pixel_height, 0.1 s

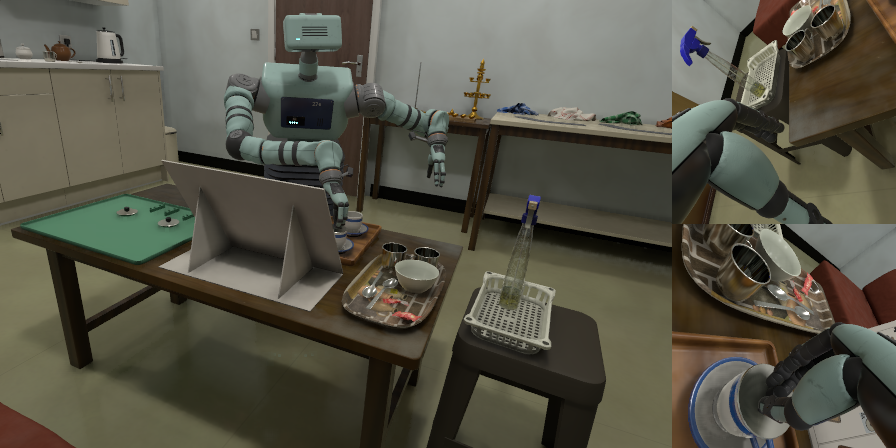R 31 412 1072, -4 100 -1, 36 0 -93, 9, tips 13 27 104, 18 47 105, 3 49 106. L 345 332 1325, 0 100 0, -10 0 100, 81, tips 13 11 103, 18 -89 104, 3 -89 105. Base. Camera 497, 2 36 93, 100 -6 0

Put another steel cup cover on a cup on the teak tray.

R337223085500500500502t500500500i500502500m500502500 L433178165500500500500t500499500i500501500m500500500 B500500500
